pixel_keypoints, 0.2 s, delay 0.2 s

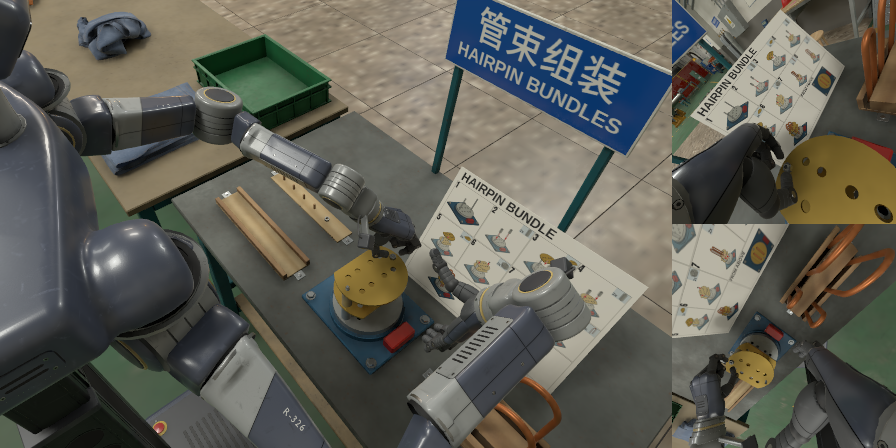R 156 111 752, -62 -35 70, 13 83 54, 96, tips 15 -36 106, 21 130 107, 4 131 108, -12 130 105, -30 124 85. L 123 68 979, -1 65 76, -99 11 -10, 10, tips 17 -29 107, 17 -65 108, 6 -44 74, -10 -41 65, -22 -39 59. Base. Camera 942, 1 -66 -76

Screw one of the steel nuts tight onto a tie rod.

R653653500t500500500i500499500m500499500r500499501l500501499 L561492504550550501559543506t500499500i500500500m500500500r500500500l500500500 B500500500
